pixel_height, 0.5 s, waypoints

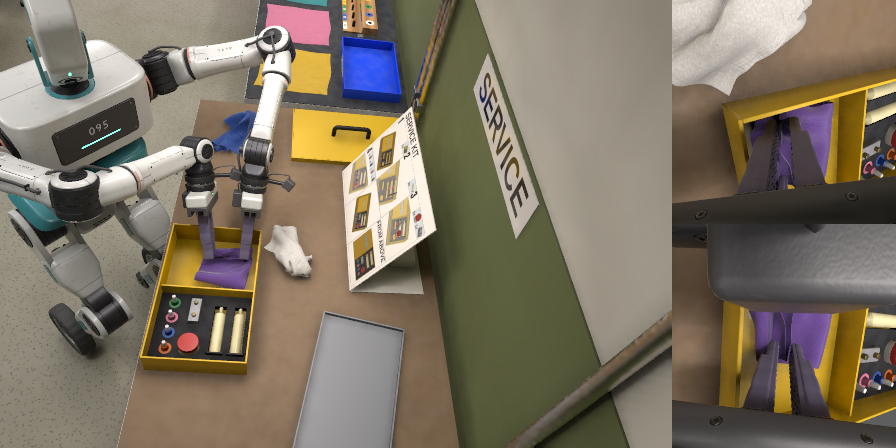R -173 1097 780, 14 86 -49, -5 -49 -87, 14. L -87 1096 787, -7 86 -50, 7 -50 -87, 14. Base. Camera 1131, 10 77 63, 99 -13 0

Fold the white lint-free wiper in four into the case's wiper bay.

R206214161559492501500 L247215162559506502500 B500500500
